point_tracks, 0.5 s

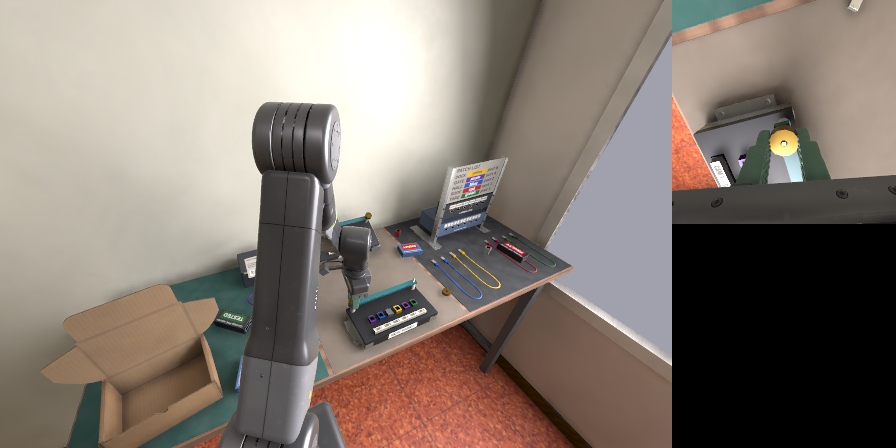R 51 230 807, 0 82 57, -23 -56 80, 25. Base. Camera 731, 0 -82 -57
0: (353.8, 270.9, 0.739)
1: (354.2, 305.7, 0.789)
2: (350.0, 293.9, 0.825)
base: (0.000, 0.000, 0.000)

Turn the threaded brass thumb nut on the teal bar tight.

0: (353.6, 270.6, 0.739)
1: (351.5, 302.1, 0.800)
2: (352.2, 296.8, 0.816)
